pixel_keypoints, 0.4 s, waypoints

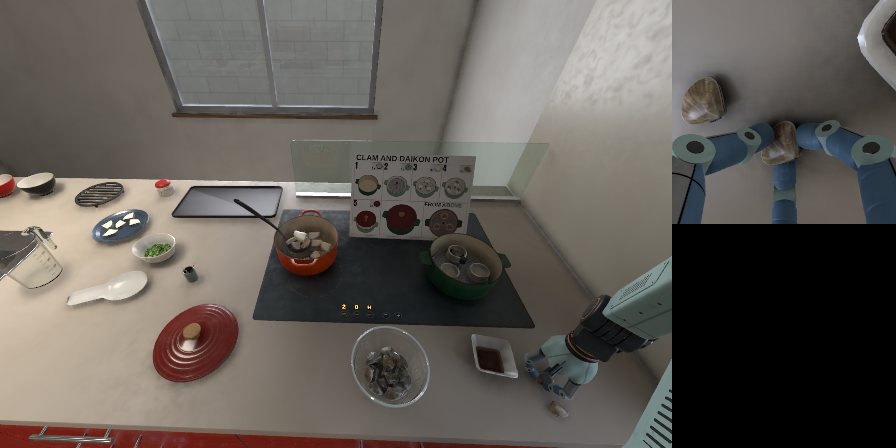R 493 362 657, 0 75 66, 3 -66 75, 19, tips 0 -17 146, 15 9 146, -15 9 145. Base. Camera 719, 0 -75 -66

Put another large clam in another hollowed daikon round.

R737669472710714484705698468t500506497i495496498m505496498 B500500500
